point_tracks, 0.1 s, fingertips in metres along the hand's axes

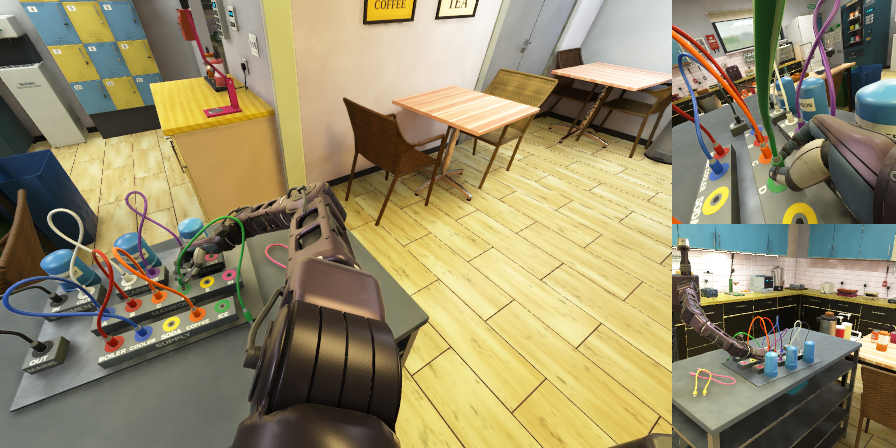R -368 128 640, -32 92 -23, -93 -27 24, 3, tips 13 29 104, 13 50 105, 6 38 53, -9 36 47, -18 35 42. Base. Head -86 41. Camera 591, 0 -75 -66
0: (202.9, 230.0, 0.668)
1: (184.9, 277.9, 0.638)
2: (177.4, 275.0, 0.643)
3 thumb: (0.013, 0.029, 0.104)
4 index: (0.013, 0.050, 0.105)
5 middle: (0.006, 0.038, 0.053)
6 ring: (-0.009, 0.036, 0.047)
7 little: (-0.018, 0.035, 0.042)
base: (0.000, 0.000, 0.000)
head: (-1.499, 0.723)

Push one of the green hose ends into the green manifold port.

0: (200.1, 231.5, 0.656)
1: (184.6, 280.4, 0.638)
2: (177.9, 277.6, 0.643)
3 thumb: (0.015, 0.049, 0.096)
4 index: (0.016, 0.031, 0.097)
6 ring: (-0.009, 0.035, 0.047)
7 little: (-0.018, 0.034, 0.043)
